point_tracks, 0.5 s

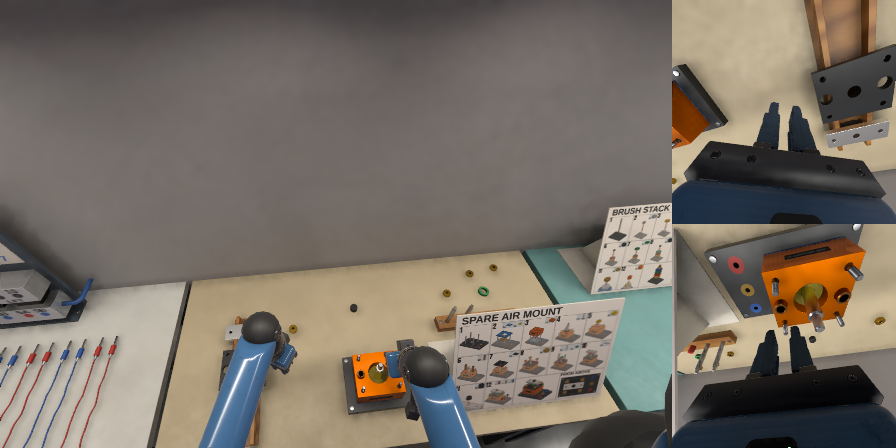R 154 332 773, -3 33 94, -99 9 -6, 20. L -141 364 808, 5 66 75, -91 -28 30, 17. Base. Camera 1765, 0 -67 -74
0: (410.2, 362.2, 0.660)
1: (405.7, 356.8, 0.774)
2: (389.7, 358.8, 0.772)
10: (270.9, 347.5, 0.717)
11: (274.2, 361.3, 0.813)
12: (286.6, 367.3, 0.802)
base: (0.000, 0.000, 0.000)

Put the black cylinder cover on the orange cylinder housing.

0: (367.2, 335.0, 0.688)
1: (365.5, 340.9, 0.796)
2: (357.6, 341.7, 0.795)
10: (223.7, 348.0, 0.739)
11: (234.9, 364.2, 0.830)
12: (242.1, 364.9, 0.828)
